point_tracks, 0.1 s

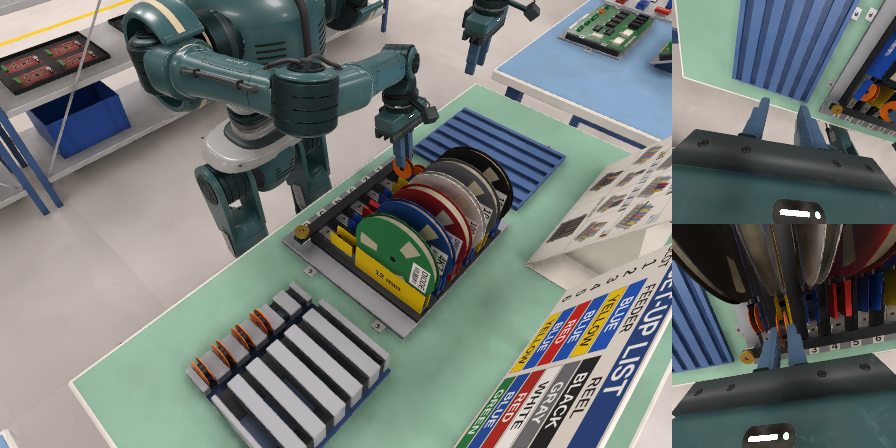R 143 -137 959, 14 75 65, -69 55 -48, 11. L 315 -361 1027, 1 65 76, -60 61 -52, 40. Base. Camera 757, 1 -65 -76
0: (399.8, 105.8, 0.881)
1: (407.1, 154.4, 0.966)
2: (398.2, 161.4, 0.952)
10: (487.5, 9.5, 0.936)
11: (468.3, 68.7, 1.012)
12: (480.0, 57.5, 1.043)
base: (0.000, 0.000, 0.000)

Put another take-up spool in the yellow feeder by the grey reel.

0: (403.5, 112.8, 0.883)
1: (409.0, 161.9, 0.966)
2: (403.2, 166.4, 0.956)
10: (487.5, 9.3, 0.936)
11: (468.3, 68.6, 1.012)
12: (480.0, 57.3, 1.043)
